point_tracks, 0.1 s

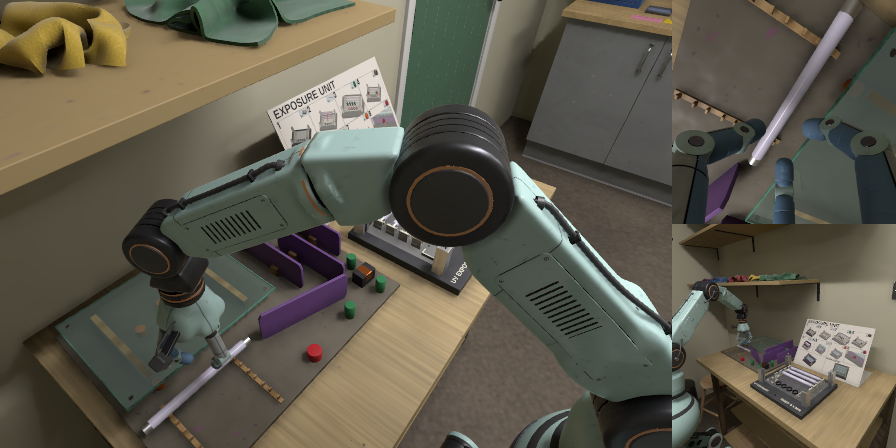R -212 206 689, -1 75 66, -78 -42 47, 38, tips 0 -27 147, 24 13 147, -23 14 146. Base. Camera 690, 2 -75 -66
0: (187.5, 303.9, 0.609)
1: (215.6, 360.6, 0.675)
2: (192.9, 340.3, 0.702)
3: (0.000, -0.027, 0.147)
4: (0.024, 0.013, 0.147)
5: (-0.023, 0.014, 0.146)
base: (0.000, 0.000, 0.000)

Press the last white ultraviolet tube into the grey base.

0: (177.0, 317.1, 0.605)
1: (205.4, 372.9, 0.671)
2: (183.0, 352.0, 0.698)
4: (0.024, 0.014, 0.147)
